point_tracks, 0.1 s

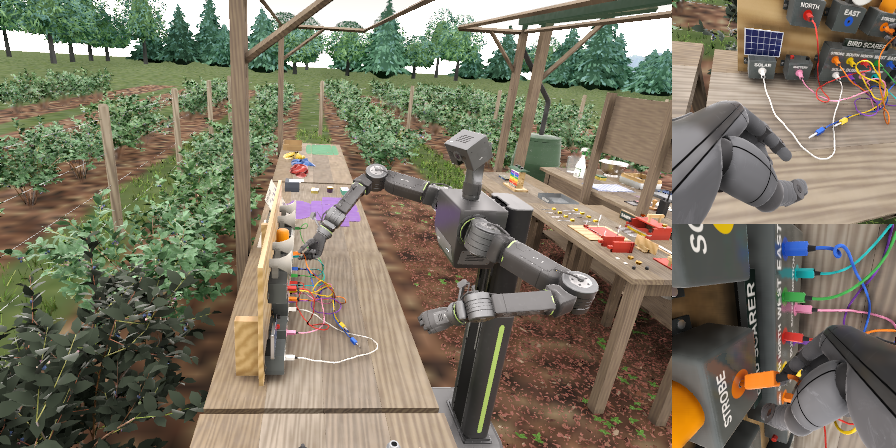R -138 118 1680, -67 39 -63, -7 81 58, 11, tips 12 22 104, 13 56 105, 6 36 62, -8 34 55, -18 33 50. L 278 288 1317, -3 35 94, 98 -17 10, 11, tips 13 -22 104, 13 -56 105, 5 -36 62, -8 -33 55, -18 -33 50. Base. Camera 1739, 5 -93 -35
0: (320.8, 240.5, 1.755)
1: (299.4, 250.4, 1.671)
2: (299.2, 256.6, 1.689)
3: (0.012, 0.022, 0.104)
4: (0.013, 0.056, 0.105)
5: (0.006, 0.036, 0.062)
6: (-0.008, 0.034, 0.055)
7: (-0.018, 0.033, 0.050)
10: (436.7, 312.1, 1.204)
11: (431.9, 317.4, 1.318)
12: (421.9, 319.4, 1.315)
13: (0.013, -0.022, 0.104)
14: (0.013, -0.056, 0.105)
15: (0.005, -0.036, 0.062)
16: (-0.008, -0.033, 0.055)
17: (-0.018, -0.033, 0.050)
base: (0.000, 0.000, 0.000)

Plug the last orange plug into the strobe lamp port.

0: (323.2, 239.8, 1.752)
1: (300.6, 250.8, 1.675)
2: (300.5, 256.4, 1.696)
4: (0.013, 0.057, 0.106)
6: (-0.008, 0.034, 0.054)
7: (-0.017, 0.032, 0.050)
10: (436.8, 312.0, 1.204)
11: (432.0, 317.3, 1.318)
12: (421.9, 319.4, 1.315)
14: (0.013, -0.057, 0.105)
17: (-0.017, -0.033, 0.050)
